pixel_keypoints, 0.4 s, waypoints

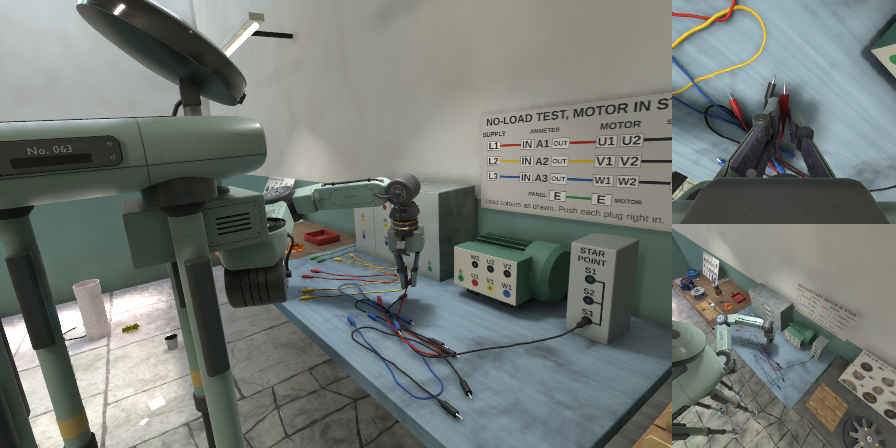R 192 146 926, 13 93 34, 93 0 -36, 11. Base. Camera 437, -8 -97 -23

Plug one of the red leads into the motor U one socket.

R596514447598578450604581445
